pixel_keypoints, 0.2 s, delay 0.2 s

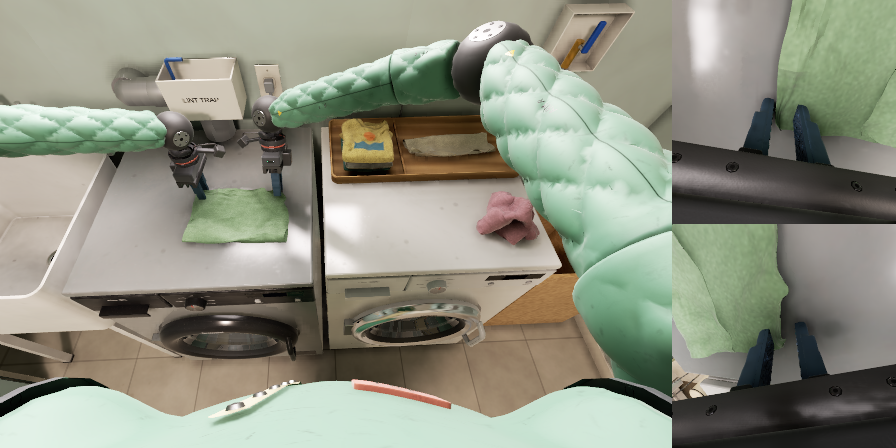R -165 -100 905, 0 83 56, 0 -56 83, 24. L -381 -93 909, 0 59 80, 0 80 -59, 22. Base. Head 0 56. Camera 722, 0 -55 -83

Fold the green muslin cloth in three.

R437389499440453505443445494 L352403504366457504369445498 B500500500
